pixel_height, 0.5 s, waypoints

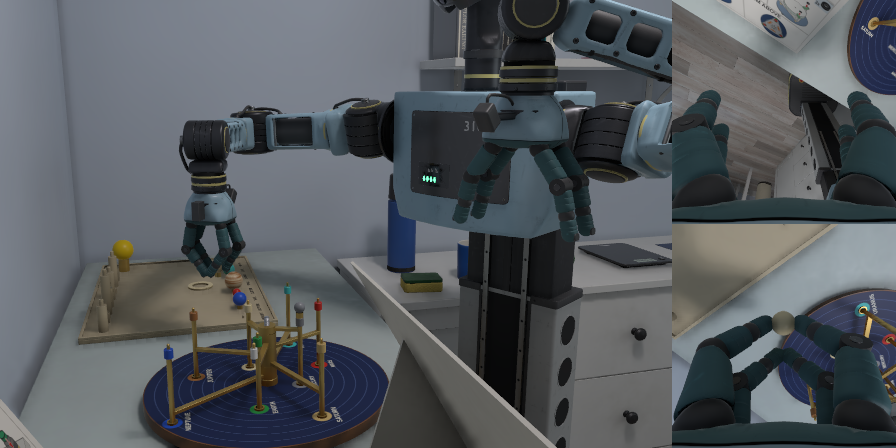R -216 306 1088, 0 100 0, 96 0 -28, 16, tips 19 -16 130, 19 15 130, -19 4 131, -19 -7 130. L 204 141 698, 0 100 0, -70 0 71, 112, tips 19 66 131, 19 -66 131, -19 -66 131, -19 66 131. Base. Camera 448, 0 21 98, 100 0 0

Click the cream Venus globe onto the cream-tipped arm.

R244276164500416500485t500508497i500485494m500485492r500515493 L520217307500500500500 B500500500
